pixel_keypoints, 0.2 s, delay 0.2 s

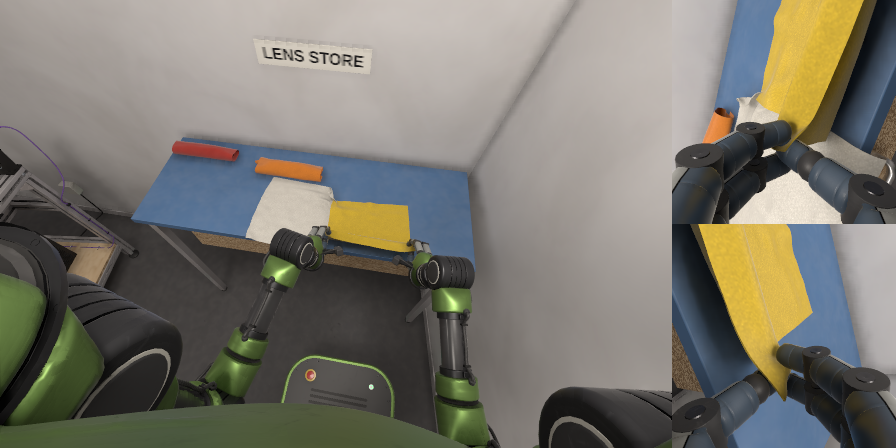R 224 69 828, 3 -43 90, 29 -86 -42, 0, tips 0 -5 146, 12 4 147, -12 4 148. L -34 31 848, 25 -39 89, 10 92 38, 0, tips 0 4 145, 12 -4 146, -12 0 146. Base. Camera 1670, 0 -51 -86

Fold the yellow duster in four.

R586557506574530507577522508t500519490i500485493m500484492 L477536500489515502487506503t500484491i500513493m500511494 B500500500
